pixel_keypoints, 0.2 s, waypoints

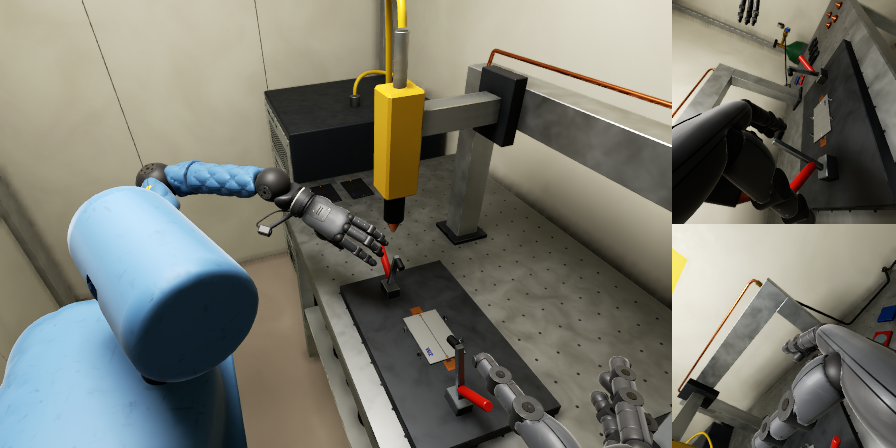R 195 135 357, 5 -53 84, 100 9 -1, 96, tips 17 -13 122, 29 106 123, 6 107 125, -18 107 121. L 43 55 832, 63 56 54, -57 -14 81, 96, tips 17 12 122, 29 -103 125, 6 -106 124, -18 -104 121. Camera 645, -5 -82 -58

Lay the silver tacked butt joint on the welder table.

R789904502 L494484464508534467549543474t500501500i501497499m500499500r500498500
